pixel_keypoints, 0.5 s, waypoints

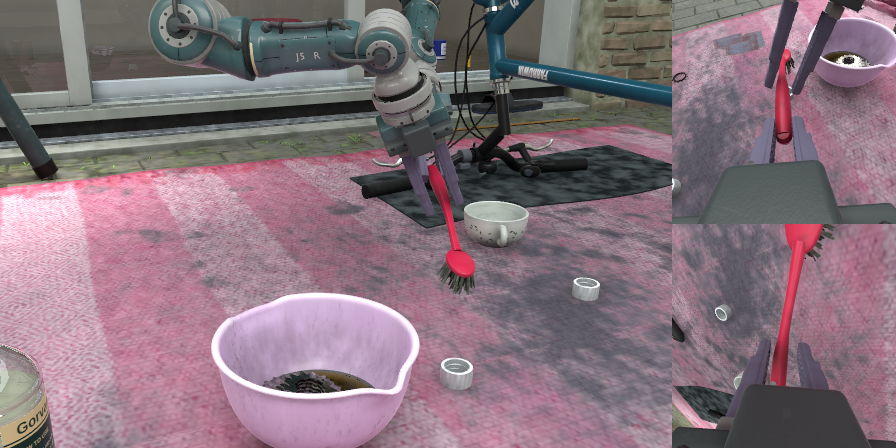R 136 -30 895, 37 74 56, -93 34 15, 27. L 134 -71 966, 6 81 -58, -100 2 -7, 16. Camera 470, 0 -94 -35

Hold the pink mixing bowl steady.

R573336490622441491581464492 L584329500588421500602422499
